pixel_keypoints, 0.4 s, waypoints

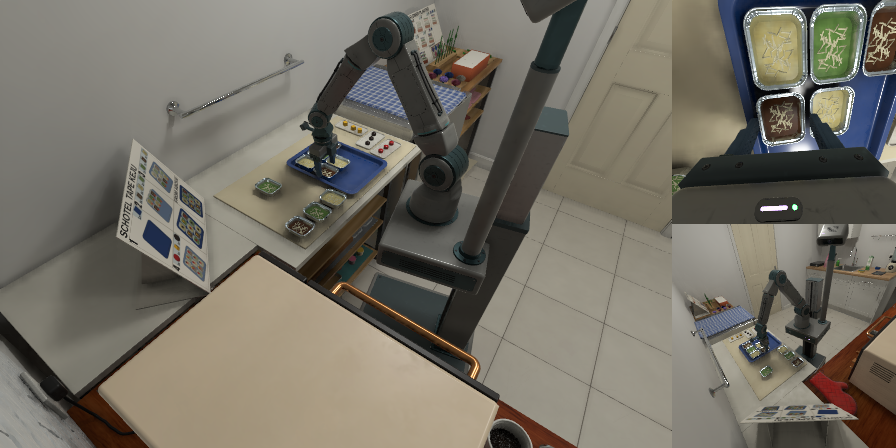R -38 -214 1412, 6 64 77, 58 -65 50, 73. Base. Camera 872, 3 -72 -69

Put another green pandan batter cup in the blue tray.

R474359463469413460486390467 B500500500
